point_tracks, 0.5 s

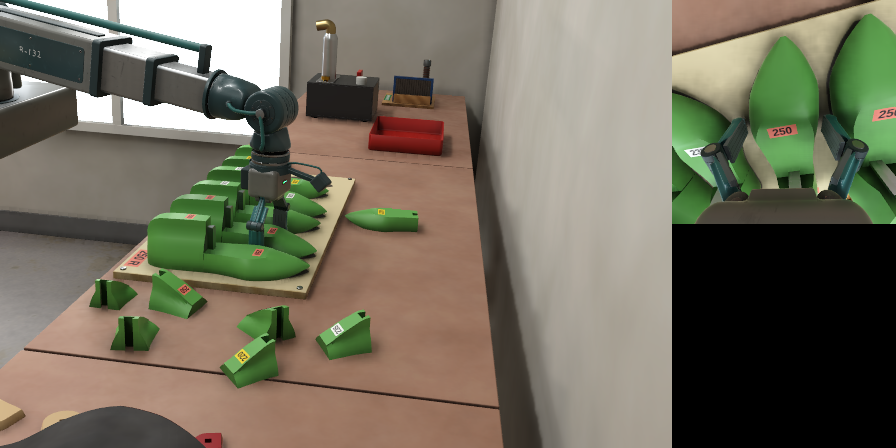R -116 29 1297, -5 94 33, -31 30 -90, 91. Camera 493, 5 -94 -33
0: (269.2, 172.7, 1.257)
1: (279.6, 230.0, 1.347)
2: (254.2, 251.0, 1.247)

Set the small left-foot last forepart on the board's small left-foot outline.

0: (279.6, 142.4, 1.253)
1: (283.4, 201.4, 1.344)
2: (271.3, 221.2, 1.242)
